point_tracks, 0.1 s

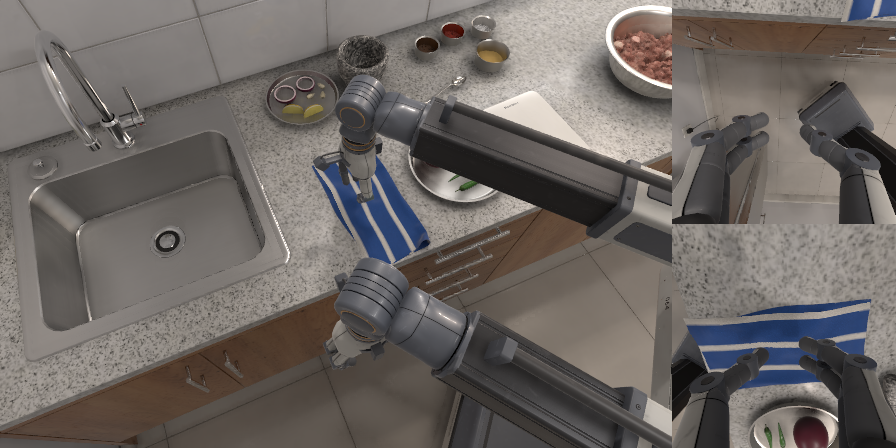R 41 -76 915, 1 46 89, -38 -82 43, 33, tips 0 -26 146, 12 24 146, -12 25 146. L 42 195 705, 1 47 88, 92 -35 17, 33, tips 0 26 145, 12 -24 146, -12 -24 146. Camera 858, -1 -47 -88
0: (357.0, 150.5, 0.809)
1: (360.2, 196.3, 0.903)
2: (349.9, 176.2, 0.926)
3: (0.000, -0.026, 0.146)
4: (0.012, 0.024, 0.146)
5: (-0.012, 0.025, 0.146)
10: (365.3, 325.8, 0.599)
11: (377.0, 339.7, 0.710)
12: (346.2, 353.1, 0.700)
13: (0.000, 0.026, 0.145)
14: (0.012, -0.024, 0.146)
15: (-0.012, -0.024, 0.146)

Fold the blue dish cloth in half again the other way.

0: (360.6, 156.3, 0.829)
1: (363.3, 200.5, 0.924)
2: (353.2, 180.7, 0.947)
3: (0.000, -0.025, 0.146)
4: (0.012, 0.025, 0.146)
5: (-0.012, 0.025, 0.147)
10: (365.3, 325.9, 0.599)
11: (376.9, 339.8, 0.710)
12: (346.2, 353.1, 0.700)
14: (0.012, -0.025, 0.147)
